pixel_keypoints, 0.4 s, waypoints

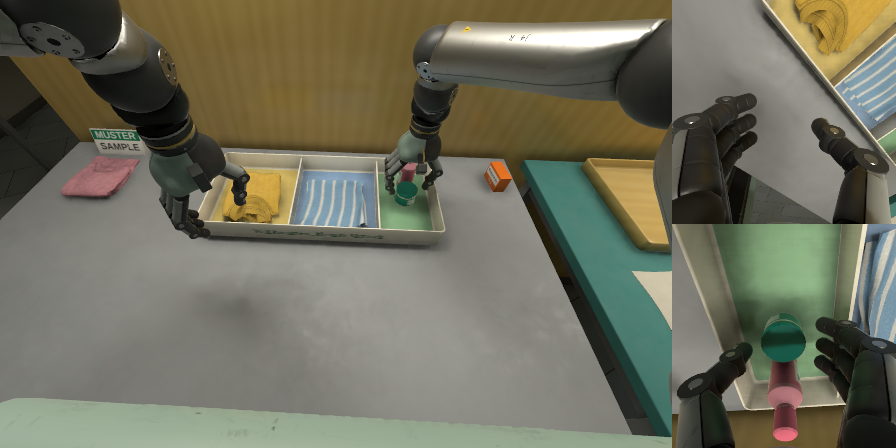R 180 -101 695, 0 62 79, -100 -6 4, 67, tips 0 -43 146, 23 40 147, 0 41 147, -23 40 147. L -197 -24 468, 1 54 84, 78 -53 33, 58, tips 0 39 145, 23 -36 147, 0 -37 147, -23 -36 147. Base. Head 3 52. Camera 561, 0 -61 -79

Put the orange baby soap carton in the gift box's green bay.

R593352442596420451562419450t500500500i500500500m500500500r500500500 L349398500402461499362494502i500500500m500500500r500500500 B500500500
